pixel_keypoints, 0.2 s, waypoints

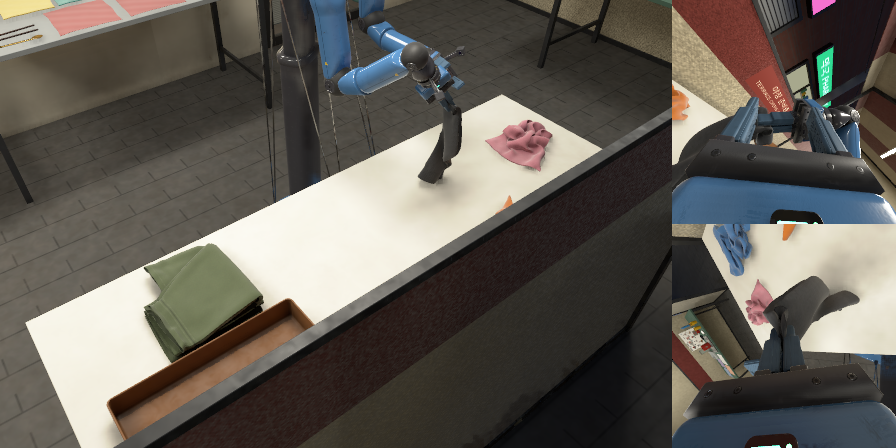R 335 -355 1704, 55 43 71, -75 63 19, 7. L 352 -449 1735, 18 46 -87, -65 -61 -46, 69. Base. Camera 1246, 0 -72 -69

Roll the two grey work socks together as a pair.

R593284500613317500608323499 L596267504610261504615301508 B500500500
